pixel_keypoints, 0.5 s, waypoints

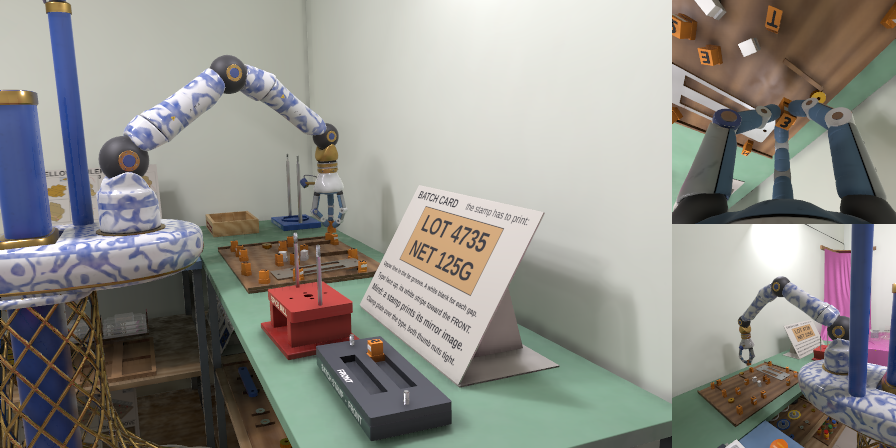R -15 -4 1677, 6 98 20, 90 -13 41, 16, tips 0 -13 144, 16 6 145, -17 6 145. Base. Camera 422, -3 -98 -18

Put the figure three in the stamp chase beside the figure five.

R492426411493493412498491413t500501500i492498496m509499497 B500500500
